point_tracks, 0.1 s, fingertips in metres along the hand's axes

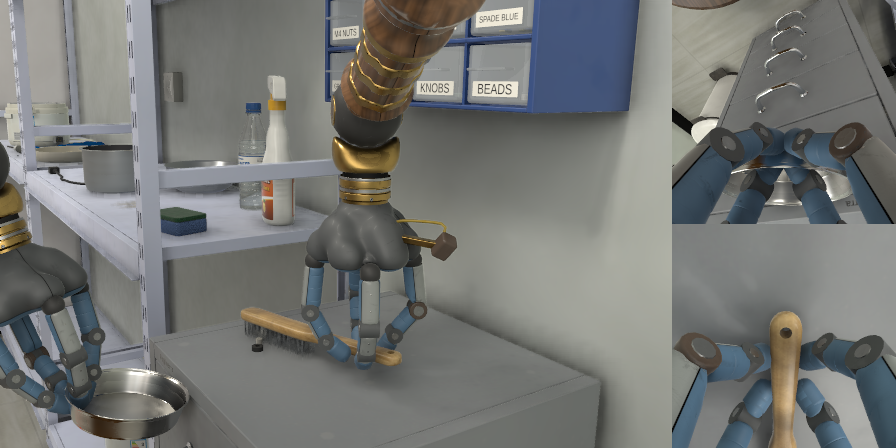R 32 149 815, -1 98 21, -100 1 -8, 27, tips 0 -24 178, 25 1 178, 1 23 178, -23 -1 177. L -305 197 778, 35 93 14, -69 15 70, 4, tips 0 12 178, 11 0 179, 0 -11 179, -10 -1 179. Camera 350, 1 -98 -21
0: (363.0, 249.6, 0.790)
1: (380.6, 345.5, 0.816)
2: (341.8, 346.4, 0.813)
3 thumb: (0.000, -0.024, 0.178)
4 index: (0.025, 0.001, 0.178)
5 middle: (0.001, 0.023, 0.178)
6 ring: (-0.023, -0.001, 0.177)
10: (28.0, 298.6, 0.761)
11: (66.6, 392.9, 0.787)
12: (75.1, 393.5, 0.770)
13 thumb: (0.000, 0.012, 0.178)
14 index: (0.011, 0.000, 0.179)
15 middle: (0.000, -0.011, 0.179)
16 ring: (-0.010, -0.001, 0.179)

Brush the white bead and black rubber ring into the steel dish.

0: (351.4, 251.9, 0.774)
1: (362.7, 349.8, 0.800)
2: (336.0, 350.2, 0.798)
3 thumb: (0.003, -0.001, 0.165)
4 index: (-0.010, -0.011, 0.155)
5 middle: (-0.007, -0.009, 0.156)
6 ring: (0.006, 0.007, 0.158)
10: (27.6, 298.2, 0.761)
11: (67.1, 392.5, 0.786)
12: (74.4, 393.0, 0.772)
13 thumb: (0.000, -0.010, 0.163)
14 index: (-0.020, -0.010, 0.157)
15 middle: (0.006, 0.026, 0.150)
16 ring: (0.025, 0.003, 0.151)
